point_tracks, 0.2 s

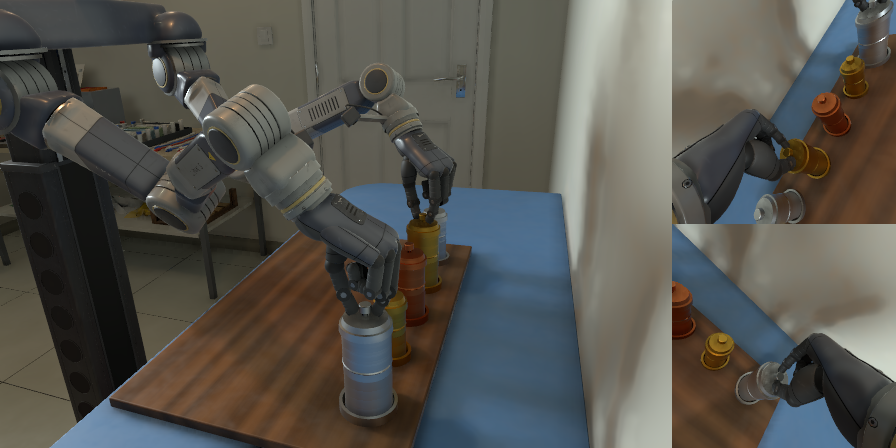R 35 92 577, 5 93 36, 98 2 -19, 6, tips 15 30 124, 16 59 126, 6 44 68, -10 41 61, -22 40 55. L 152 -18 868, 5 93 36, -63 -25 73, 6, tips 15 -32 125, 16 -61 126, 7 -44 69, -10 -41 60, -22 -40 55. Base. Camera 458, -5 -93 -36
0: (362.4, 204.5, 0.533)
1: (354.1, 302.8, 0.579)
2: (376.9, 304.0, 0.574)
3: (0.015, 0.030, 0.124)
4: (0.016, 0.059, 0.126)
5: (0.006, 0.044, 0.068)
6: (-0.010, 0.041, 0.061)
7: (-0.022, 0.040, 0.055)
10: (424.1, 143.6, 0.825)
11: (417.3, 210.6, 0.878)
12: (428.7, 214.1, 0.859)
13: (0.015, -0.032, 0.125)
14: (0.016, -0.061, 0.126)
15: (0.007, -0.044, 0.069)
16: (-0.010, -0.041, 0.060)
17: (-0.022, -0.040, 0.055)
base: (0.000, 0.000, 0.000)

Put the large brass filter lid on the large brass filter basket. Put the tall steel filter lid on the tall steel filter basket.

0: (362.1, 202.9, 0.532)
1: (349.9, 301.2, 0.579)
2: (380.8, 302.9, 0.572)
3: (0.015, 0.023, 0.124)
4: (0.015, 0.070, 0.125)
5: (0.006, 0.044, 0.069)
6: (-0.010, 0.041, 0.062)
7: (-0.021, 0.040, 0.057)
10: (424.2, 142.2, 0.824)
11: (415.6, 208.7, 0.880)
12: (430.8, 213.5, 0.855)
13: (0.015, -0.024, 0.125)
14: (0.015, -0.069, 0.126)
16: (-0.010, -0.041, 0.061)
17: (-0.022, -0.040, 0.056)
